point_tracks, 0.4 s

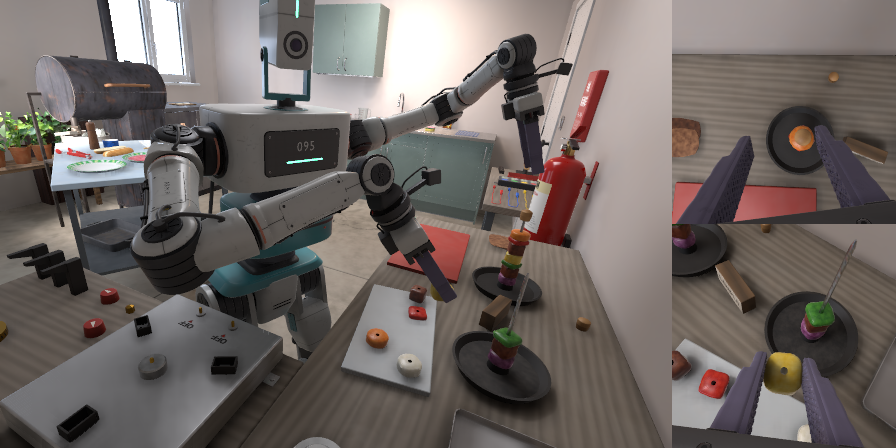R 198 116 632, 56 75 35, 6 39 -92, 36. L 473 -141 820, 30 91 27, -27 36 -89, 65. Base. Camera 490, 6 -92 -39
0: (410.8, 238.3, 0.590)
1: (437.2, 277.7, 0.658)
2: (447.7, 294.8, 0.607)
10: (524.9, 114.2, 0.788)
11: (537.1, 168.0, 0.782)
12: (528.5, 160.8, 0.858)
base: (0.000, 0.000, 0.000)

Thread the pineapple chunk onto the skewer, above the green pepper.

0: (455.0, 200.5, 0.538)
1: (475.8, 246.3, 0.611)
2: (492.9, 261.4, 0.561)
10: (524.9, 114.2, 0.788)
11: (537.1, 168.0, 0.783)
12: (528.5, 160.9, 0.858)
